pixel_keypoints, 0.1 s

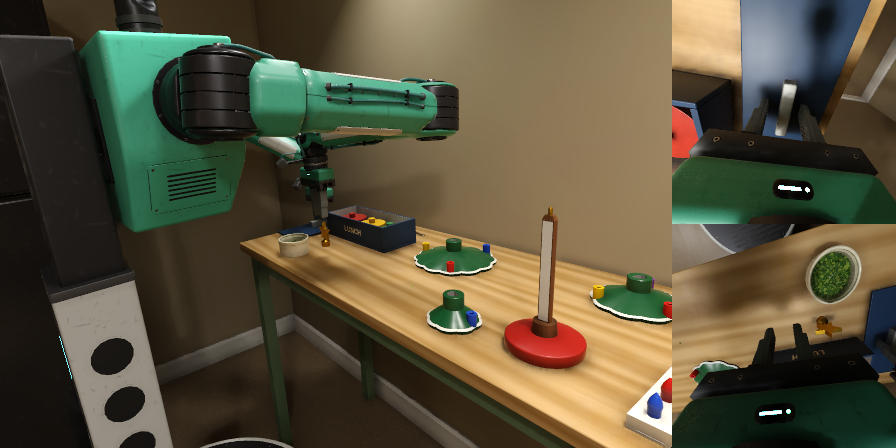R -43 -33 1118, 9 96 27, -51 -19 84, 27. L -51 -7 1432, 8 96 26, -56 -18 81, 44. Base. Camera 393, -9 -96 -27

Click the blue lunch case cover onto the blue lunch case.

R479415500488483500479478500 L482445500479493503491498497 B500500500
